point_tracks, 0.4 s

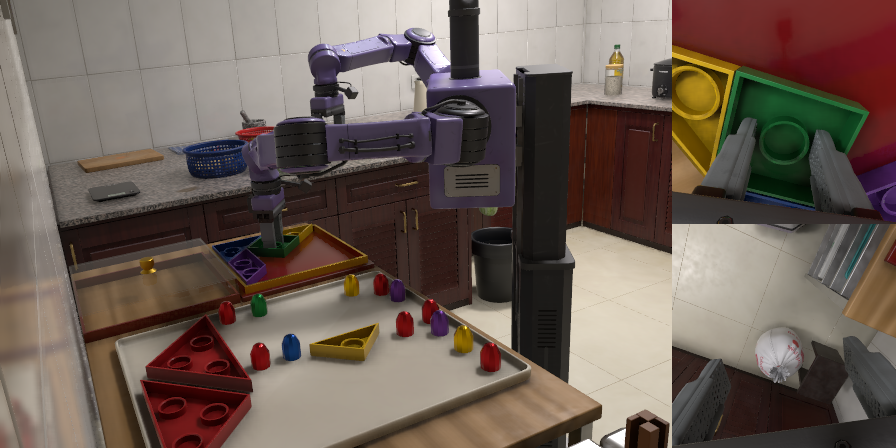R -15 -222 1674, 8 95 31, -51 30 -81, 94. L -145 44 1439, 8 95 31, -20 32 -93, 45. Base. Camera 502, -8 -95 -31
0: (325.9, 95.8, 1.637)
1: (340.1, 136.7, 1.720)
2: (318.4, 145.0, 1.628)
10: (266.5, 192.2, 1.402)
11: (268.4, 247.0, 1.409)
12: (276.7, 237.2, 1.469)
base: (0.000, 0.000, 0.000)

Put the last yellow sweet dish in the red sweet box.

0: (325.9, 95.8, 1.637)
1: (340.2, 136.7, 1.720)
2: (318.4, 145.0, 1.628)
10: (265.6, 181.5, 1.387)
11: (267.4, 236.9, 1.394)
12: (275.9, 227.4, 1.454)
